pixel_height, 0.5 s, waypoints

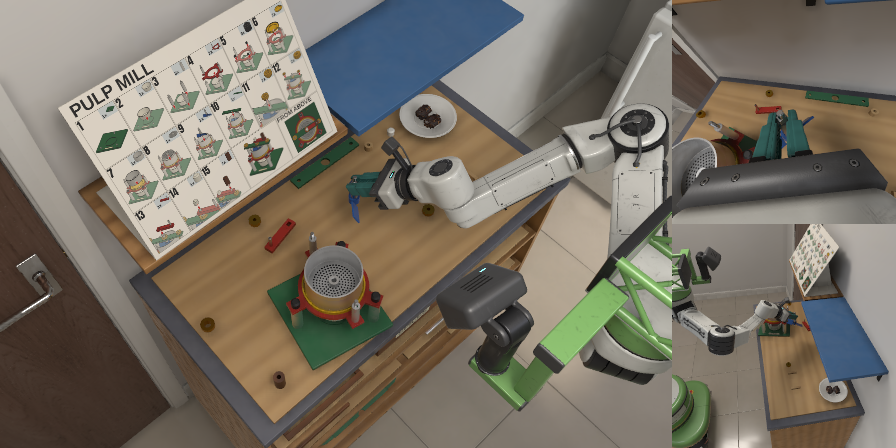R 46 1132 800, -73 57 37, 45 0 90, 14. Base. Camera 1359, 0 85 53, 100 0 0

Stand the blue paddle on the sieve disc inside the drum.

R340226271499455500486 B500500500
